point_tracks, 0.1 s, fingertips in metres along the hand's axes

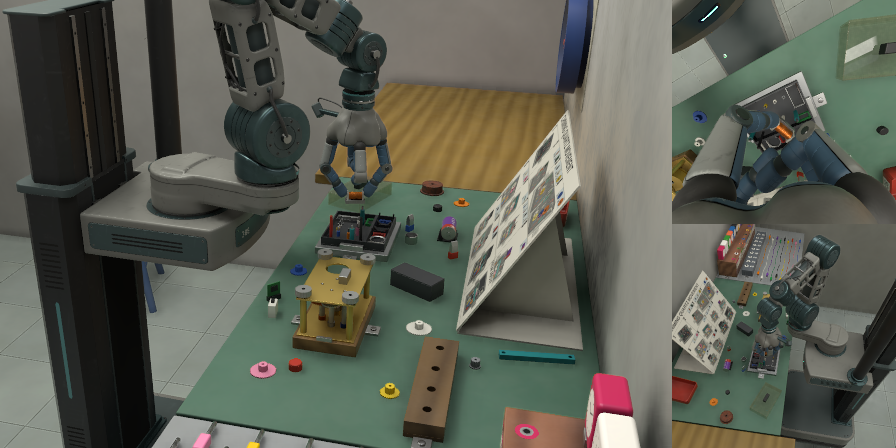R 35 -68 1454, -3 92 40, 99 -1 10, 27, tips 0 -22 157, -23 0 98, 0 25 157, -21 0 124. Base. Camera 617, 2 -92 -40
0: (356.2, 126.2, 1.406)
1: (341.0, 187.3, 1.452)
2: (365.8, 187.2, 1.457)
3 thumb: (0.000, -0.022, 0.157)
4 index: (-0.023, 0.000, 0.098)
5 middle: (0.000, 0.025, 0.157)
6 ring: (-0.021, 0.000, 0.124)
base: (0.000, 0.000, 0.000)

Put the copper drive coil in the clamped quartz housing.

0: (352.6, 132.3, 1.433)
1: (341.1, 191.1, 1.484)
2: (358.0, 192.5, 1.481)
3 thumb: (0.000, -0.019, 0.156)
5 middle: (0.000, 0.019, 0.156)
